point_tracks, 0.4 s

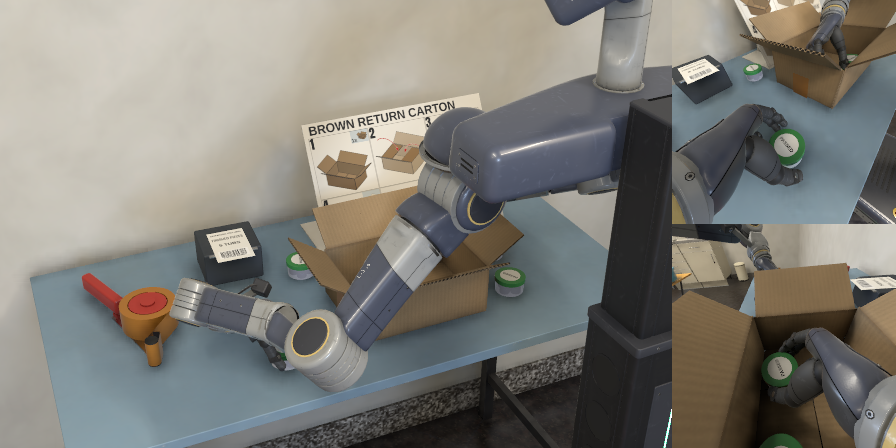R 100 150 1737, 3 98 -17, -100 2 -3, 54, tips 15 13 124, 24 83 125, 7 81 125, -10 43 56, -22 42 51. L -92 222 1647, 52 77 37, -14 51 -85, 74, tips 15 -2 125, 24 -91 126, 6 -91 126, -10 -40 66, -21 -39 60. Base. Camera 1053, -2 -86 -51
0: (385.2, 239.5, 1.757)
1: (407.0, 301.5, 1.738)
2: (368.1, 302.5, 1.735)
3: (0.015, 0.013, 0.124)
4: (0.024, 0.083, 0.125)
5: (0.007, 0.081, 0.125)
6: (-0.010, 0.043, 0.056)
7: (-0.022, 0.042, 0.051)
10: (246.6, 297.3, 1.602)
11: (278.8, 363.1, 1.607)
12: (288.5, 330.6, 1.687)
13: (0.015, -0.002, 0.125)
14: (0.024, -0.091, 0.126)
15: (0.006, -0.091, 0.126)
16: (-0.010, -0.040, 0.066)
17: (-0.021, -0.039, 0.060)
base: (0.000, 0.000, 0.000)

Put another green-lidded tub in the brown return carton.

0: (385.5, 242.2, 1.760)
1: (403.2, 304.3, 1.741)
2: (372.2, 305.1, 1.739)
3: (0.017, 0.031, 0.122)
4: (0.023, 0.073, 0.124)
5: (0.007, 0.074, 0.124)
6: (-0.011, 0.043, 0.056)
7: (-0.021, 0.041, 0.052)
10: (246.6, 297.1, 1.602)
11: (278.7, 363.0, 1.607)
12: (288.4, 330.4, 1.687)
